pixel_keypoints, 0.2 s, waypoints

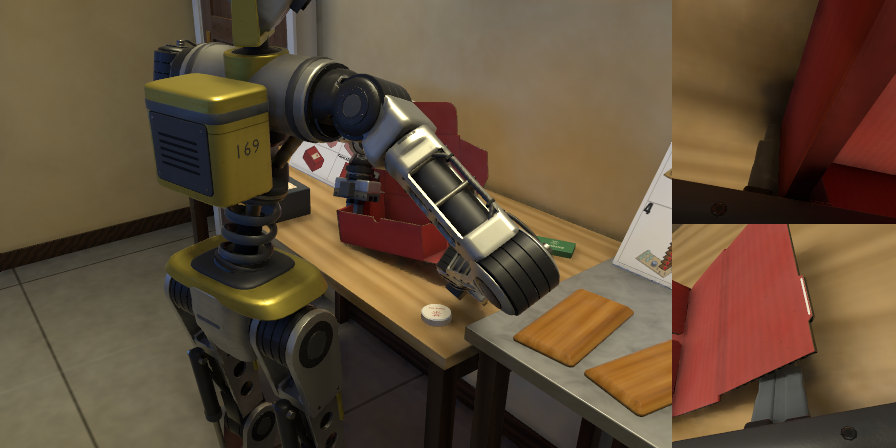R 280 122 1241, 34 26 91, 67 61 -42, 0. L 38 13 1491, -13 99 7, 69 14 -71, 9. Base. Camera 1461, -1 -91 -42

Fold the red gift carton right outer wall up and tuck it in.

R628564499629570501635581503 L525438497517512503510509498 B500500500
